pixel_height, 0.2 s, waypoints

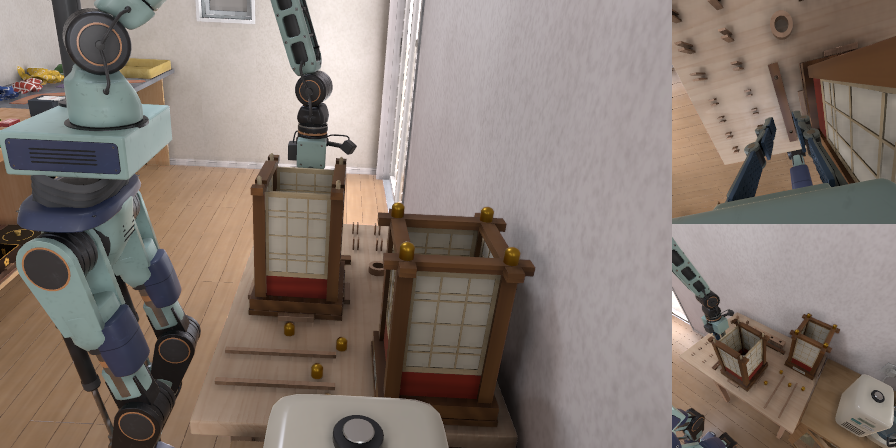R -38 479 1110, -1 100 0, 0 0 -100, 32. Base. Camera 601, 2 41 91, 100 -4 0

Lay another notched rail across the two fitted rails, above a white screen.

R308238058500501499500 B500500500
